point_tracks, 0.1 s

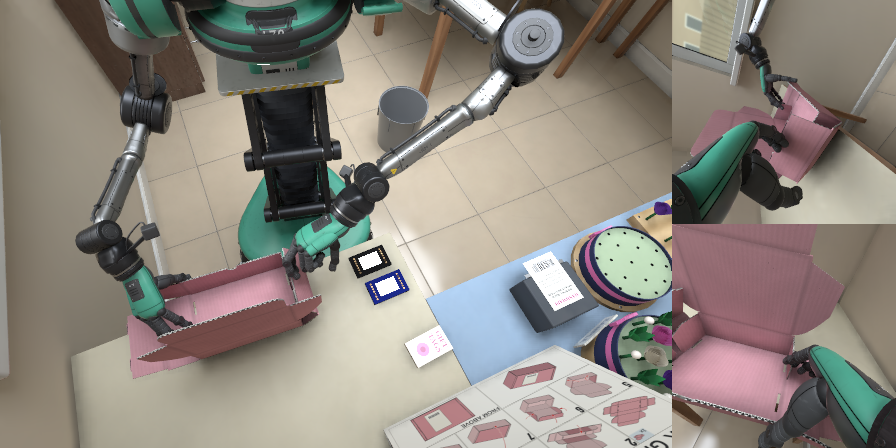R -321 174 794, 43 33 84, 21 87 -44, 96, tips 15 -14 122, 22 102 126, 3 107 125, -12 99 121, -28 97 106. L -44 91 756, -1 83 55, 97 -12 20, 60, tips 15 -10 125, 24 -85 126, 7 -85 125, -10 -40 66, -21 -39 60. Base. Camera 1605, 1 -43 -90
0: (137.7, 294.4, 0.693)
1: (185.9, 278.3, 0.820)
2: (187.3, 330.4, 0.768)
3: (0.015, -0.014, 0.122)
4: (0.022, 0.102, 0.126)
5: (0.003, 0.107, 0.125)
6: (-0.012, 0.099, 0.121)
7: (-0.028, 0.097, 0.106)
10: (311.9, 218.3, 0.690)
11: (332.4, 264.6, 0.764)
12: (294.0, 270.2, 0.748)
13: (0.015, -0.010, 0.125)
14: (0.024, -0.085, 0.126)
15: (0.007, -0.085, 0.125)
16: (-0.010, -0.040, 0.066)
17: (-0.021, -0.039, 0.060)
base: (0.000, 0.000, 0.000)

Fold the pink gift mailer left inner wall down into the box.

0: (137.8, 294.9, 0.693)
1: (185.9, 278.5, 0.820)
2: (187.5, 330.6, 0.769)
3: (0.014, -0.014, 0.122)
4: (0.021, 0.103, 0.125)
5: (0.005, 0.105, 0.125)
7: (-0.027, 0.099, 0.105)
10: (300.9, 223.1, 0.694)
11: (319.7, 269.9, 0.767)
12: (281.3, 274.8, 0.748)
13: (0.015, -0.010, 0.124)
17: (-0.021, -0.040, 0.059)
